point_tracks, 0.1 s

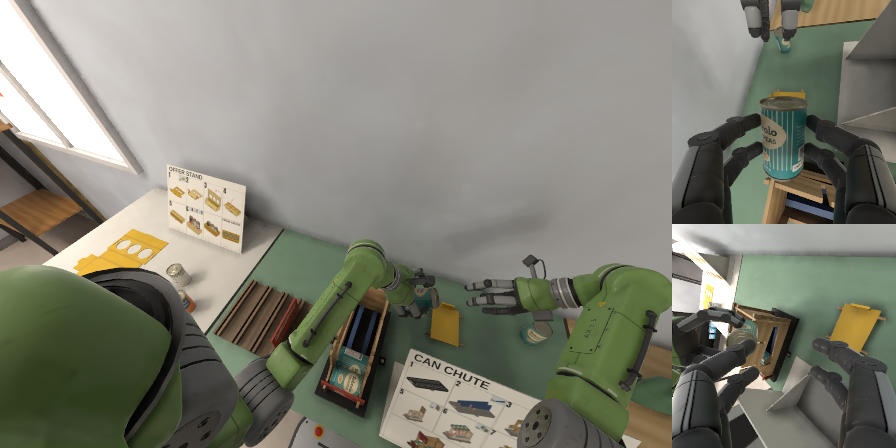R 360 189 610, -63 30 72, 77 40 50, 62, tips 19 -39 147, 18 39 146, -18 39 146, -18 -38 146. L 217 192 640, 63 46 62, -19 87 -45, 46, tips 19 30 146, 18 -32 146, -18 -31 146, -18 31 146. Base. Camera 863, 0 -69 -73
0: (537.1, 294.0, 0.524)
1: (470.6, 294.2, 0.589)
2: (486.0, 302.2, 0.631)
3: (0.019, -0.039, 0.147)
4: (0.018, 0.039, 0.146)
5: (-0.018, 0.039, 0.146)
6: (-0.018, -0.038, 0.146)
10: (395.7, 282.1, 0.565)
11: (417.1, 309.2, 0.625)
12: (417.9, 283.7, 0.655)
13: (0.019, 0.030, 0.146)
14: (0.018, -0.032, 0.146)
15: (-0.018, -0.031, 0.146)
16: (-0.018, 0.031, 0.146)
base: (0.000, 0.000, 0.000)

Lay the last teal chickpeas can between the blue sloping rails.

0: (551.5, 295.8, 0.535)
1: (485.9, 298.4, 0.611)
2: (504.4, 305.7, 0.644)
6: (-0.018, -0.039, 0.146)
10: (386.0, 283.6, 0.549)
11: (401.9, 309.0, 0.621)
12: (404.1, 289.2, 0.644)
13: (0.019, 0.013, 0.141)
14: (0.018, -0.005, 0.138)
15: (-0.018, -0.005, 0.138)
16: (-0.018, 0.005, 0.138)
